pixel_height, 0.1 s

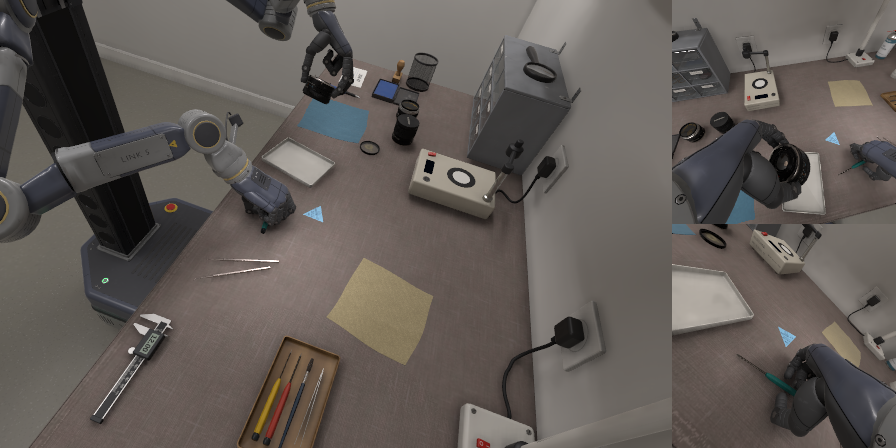R -52 600 518, 0 100 0, 100 0 -10, 11, tips 17 28 107, 18 65 108, 6 44 74, -10 40 66, -21 39 60. L 29 397 735, -30 85 -43, -95 -25 18, 55, tips 16 -14 124, 24 -83 125, 6 -84 125, -10 -43 55, -22 -42 51. Camera 596, 12 75 65, 99 -16 0

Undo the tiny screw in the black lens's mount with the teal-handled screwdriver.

R267216000500500500493t500504500i500496500m500500500r500500500l500500500 L319083199500500500485t504459487i498522497m500521494r500500500l500500500
